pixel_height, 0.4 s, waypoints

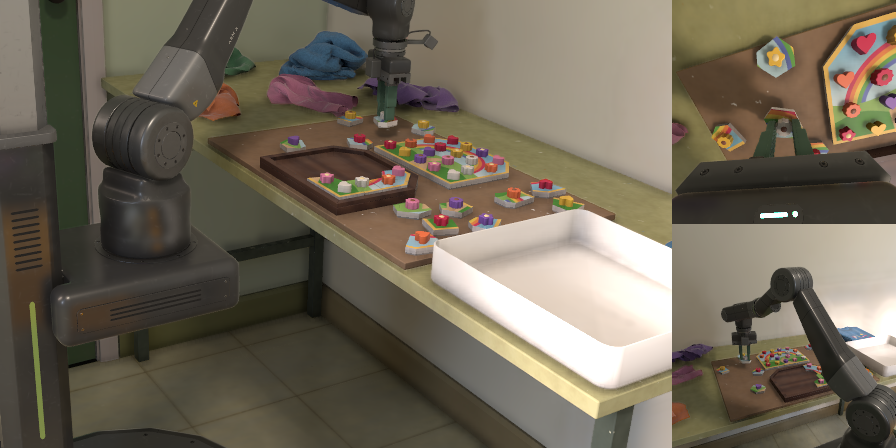R 127 567 1994, 0 100 0, 38 0 -92, 22. Base. Camera 632, 2 38 92, 100 -4 0

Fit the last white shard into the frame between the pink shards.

R382105097500504500490 B500500500
